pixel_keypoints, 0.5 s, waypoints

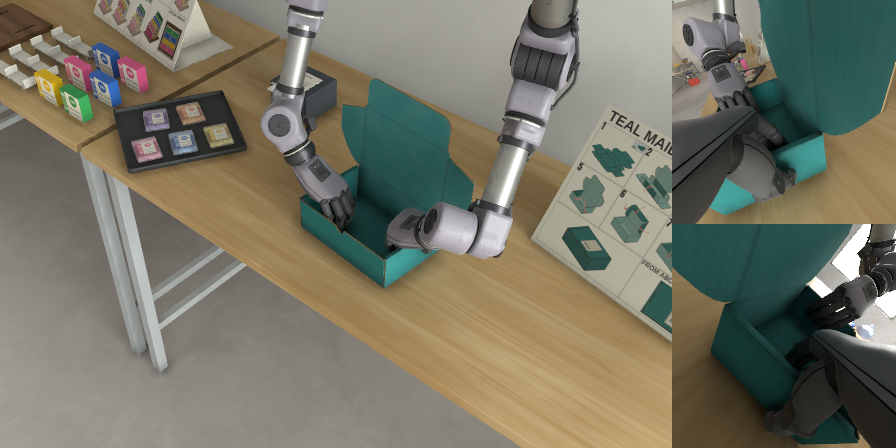R -13 -22 1631, -1 74 68, 82 39 -42, 52, tips 15 13 124, 24 80 125, 5 81 125, -14 81 122, -35 81 109. L 163 41 1524, 20 52 83, 68 54 -50, 16, tips 15 -36 122, 22 -66 125, 5 -68 124, -13 -68 121, -32 -66 109. Base. Camera 1915, 0 -74 -67

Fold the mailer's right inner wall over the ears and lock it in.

R493417502480476501505495503t500500500i500499500m500496501r500500500l500500500 L569496500590536505582527500t504473488i499517494m500508498r500503499l501504500 B500500500
